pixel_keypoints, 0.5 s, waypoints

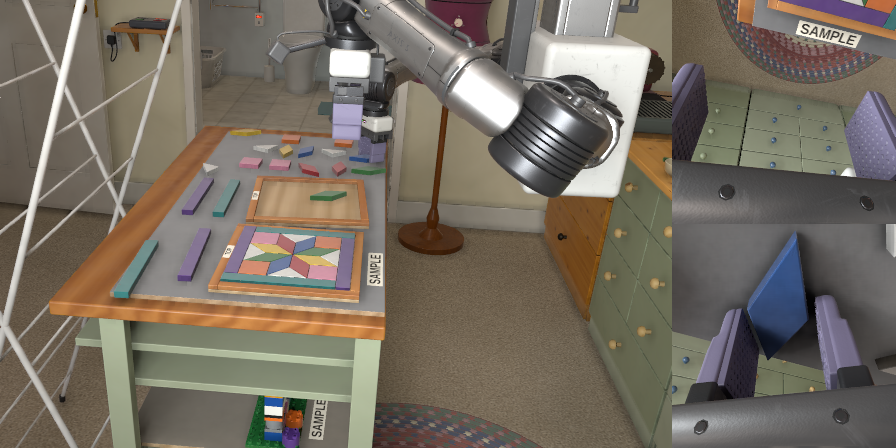R 88 -173 1693, -5 91 41, -49 -38 79, 41. L 15 -148 968, -4 91 41, 2 -41 91, 94. Base. Camera 1419, 5 -91 -41

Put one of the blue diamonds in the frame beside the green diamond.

R538324500540399503529390497 L514215500510328500510361500 B500500500
